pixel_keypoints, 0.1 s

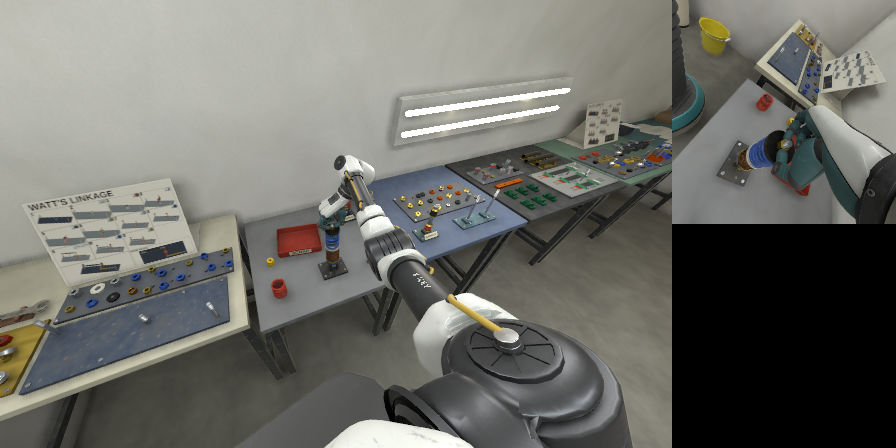R -15 16 806, 0 73 69, -94 24 -25, 6, tips 18 32 106, 18 61 108, 7 45 62, -10 42 56, -22 42 51. Base. Head -32 43. Camera 807, 0 -73 -68

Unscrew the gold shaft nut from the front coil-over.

R494466502500505500489507504t500493501i499507500m500500502r500499502l500499502 B500500500 E501500
